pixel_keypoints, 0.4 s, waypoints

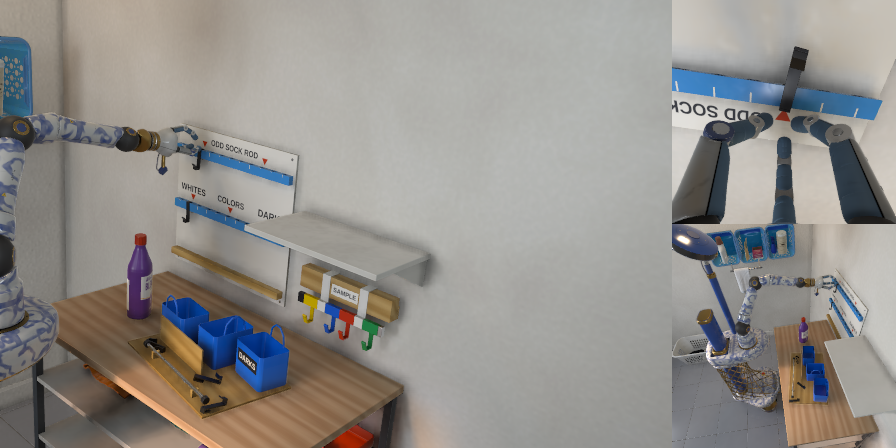R -466 -261 2154, 63 -4 78, -63 -61 48, 24, tips 0 -23 147, 14 10 147, -18 11 147. Base. Camera 1759, 11 -95 -30

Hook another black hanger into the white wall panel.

R325391470357414473354392472t500500500i506502500m497501500 B500500500
